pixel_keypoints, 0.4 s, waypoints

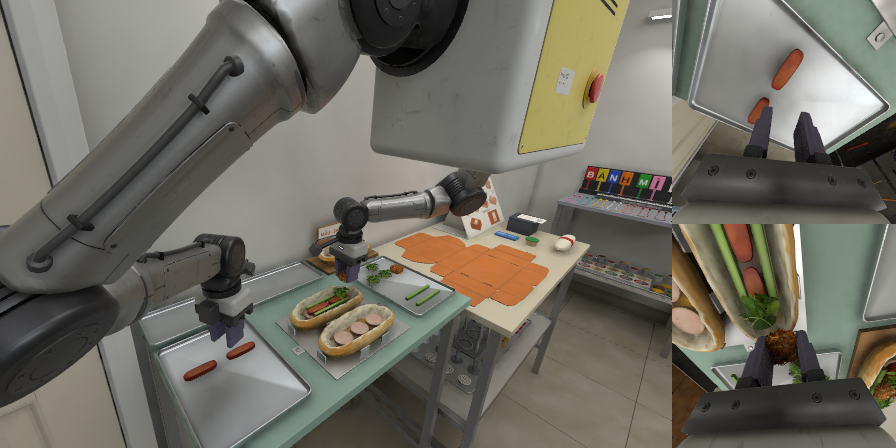R 30 136 861, -4 93 35, -67 -29 68, 31. L -215 217 619, -3 94 35, 92 17 -36, 29. Camera 514, 4 -93 -35

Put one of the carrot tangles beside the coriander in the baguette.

R497525432501594438491583434 L358594478373684469360665490
